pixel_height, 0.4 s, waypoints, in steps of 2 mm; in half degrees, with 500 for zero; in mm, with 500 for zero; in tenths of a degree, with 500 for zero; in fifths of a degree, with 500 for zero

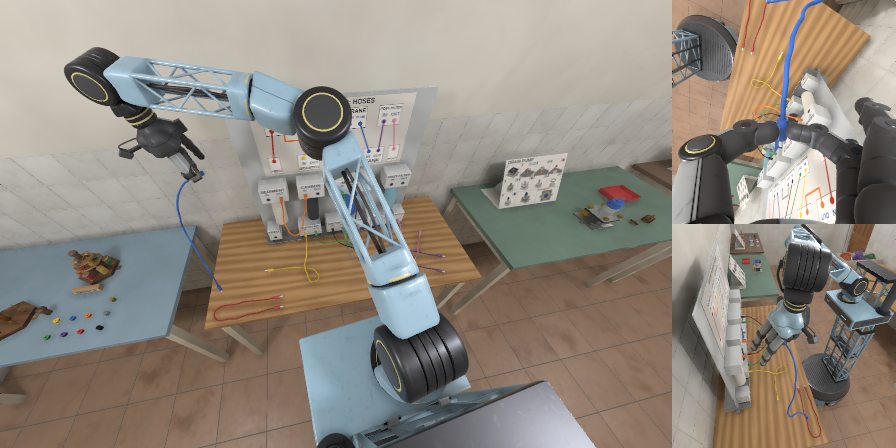R -430 430 563, 19 98 12, -54 0 84, 6, tips 0 -18 158, 30 94 177, 0 12 162, -30 94 177. Base. Head -16 50. Camera 1888, 0 77 64, 100 0 0

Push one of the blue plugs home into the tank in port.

R196173728500500500494t500509494i500498500m500484491r500498500 B500500500
